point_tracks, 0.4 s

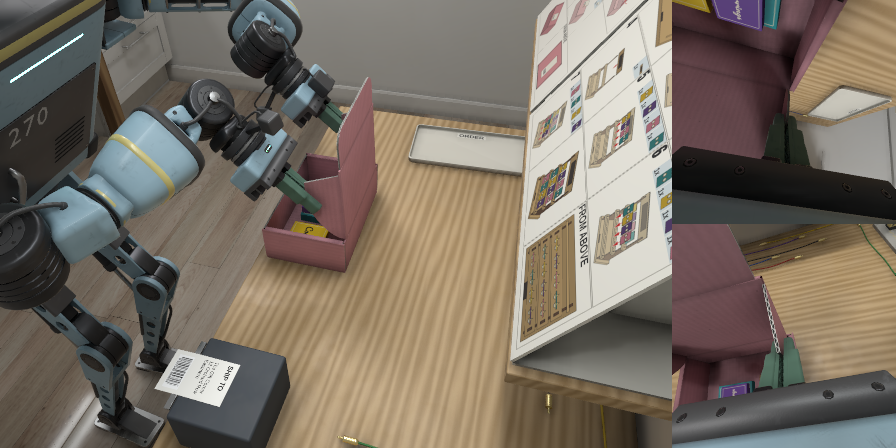R -34 -33 833, 74 62 28, -30 66 -69, 2. L 24 -163 965, 74 61 29, 27 -66 70, 2. Base. Camera 682, -3 -73 -69
0: (251.5, 150.1, 0.799)
1: (314.9, 196.9, 0.841)
2: (310.1, 206.2, 0.825)
10: (297.4, 85.0, 0.931)
11: (350.4, 127.8, 0.973)
12: (347.1, 134.6, 0.957)
base: (0.000, 0.000, 0.000)

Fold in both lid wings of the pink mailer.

0: (243.7, 158.3, 0.836)
1: (309.5, 200.6, 0.855)
2: (303.7, 208.9, 0.842)
10: (283.2, 103.5, 0.946)
11: (343.2, 134.6, 0.980)
12: (341.5, 140.7, 0.965)
